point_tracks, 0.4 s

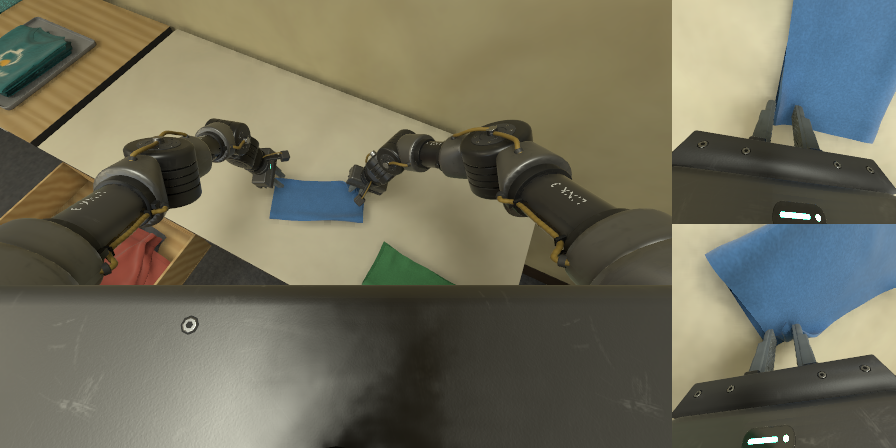R 66 -110 929, -27 19 94, -93 -31 -21, 24. L -183 -145 947, 29 22 93, -10 98 -20, 24. Base. Head 0 66. Camera 996, 0 -41 -91
0: (369.8, 176.5, 0.816)
1: (361.7, 191.3, 0.934)
2: (349.1, 186.7, 0.925)
10: (259.7, 164.1, 0.835)
11: (278.4, 185.4, 0.942)
12: (280.2, 172.7, 0.951)
base: (0.000, 0.000, 0.000)
head: (0.000, 1.151)

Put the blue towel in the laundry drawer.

0: (372.9, 172.4, 0.819)
1: (364.5, 187.7, 0.937)
2: (352.0, 183.1, 0.928)
10: (258.7, 161.4, 0.832)
11: (277.5, 183.2, 0.940)
12: (279.3, 170.4, 0.948)
head: (0.001, 1.150)
